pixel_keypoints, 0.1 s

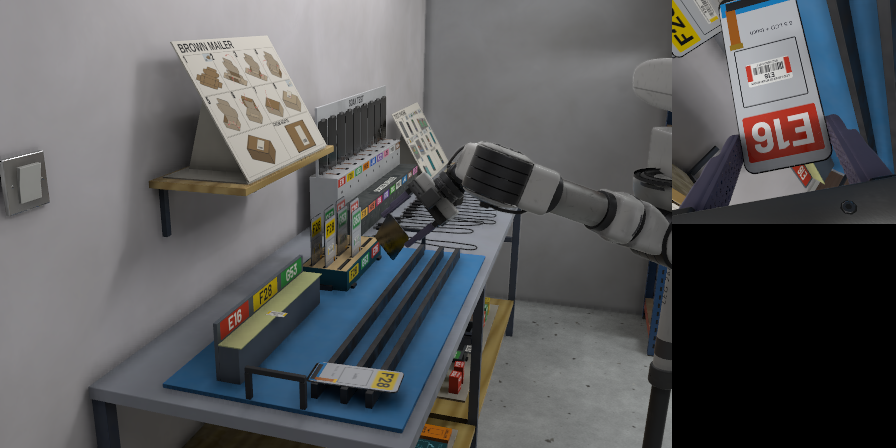R 134 8 1508, -76 63 18, 59 78 -21, 71. Camera 632, -1 -96 -28

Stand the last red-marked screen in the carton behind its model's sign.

R601439536549464544566507532
